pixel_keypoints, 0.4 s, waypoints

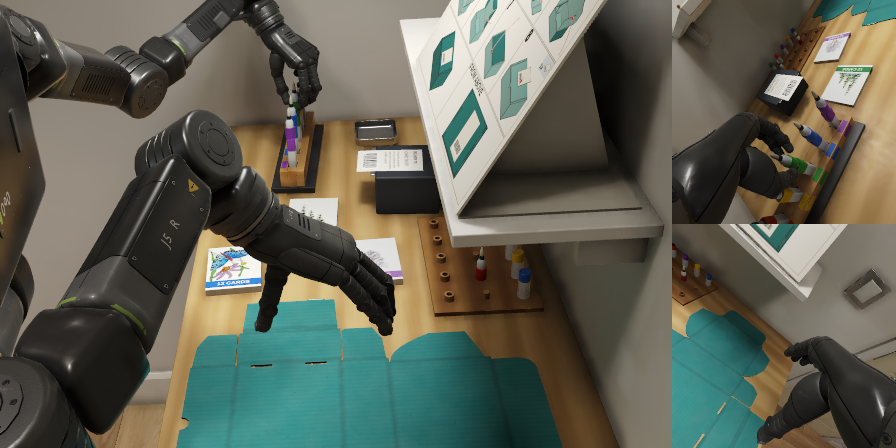R -14 92 869, 5 84 54, 99 -9 5, 96, tips 15 -12 123, 21 106 124, 4 106 125, -13 107 122, -28 104 102. L -76 -233 1627, 5 84 54, -83 -26 49, 20, tips 16 -29 124, 24 -64 126, 6 -63 125, -10 -42 57, -22 -41 52. Base. Camera 807, -5 -84 -54

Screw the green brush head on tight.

R478485499428643500542626500 L454224500447318491470312509t500502500i500497500m500497500r500503507l501502507 B500500500
